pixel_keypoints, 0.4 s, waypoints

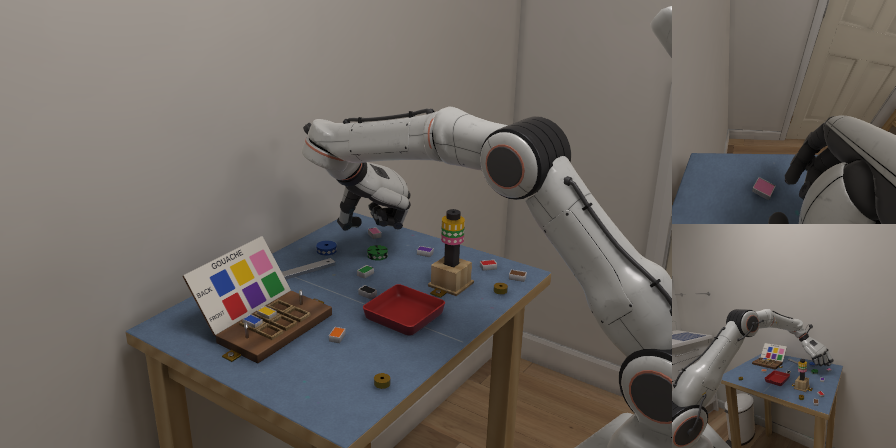R 70 1 1646, -12 71 69, 91 -20 37, 22, tips 24 36 155, 24 97 156, 9 62 105, -14 57 94, -30 56 85. Camera 739, -3 -91 -42

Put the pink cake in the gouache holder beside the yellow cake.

R543435513525502512546496512t500500499i500500500m500501500r500500500l500500500
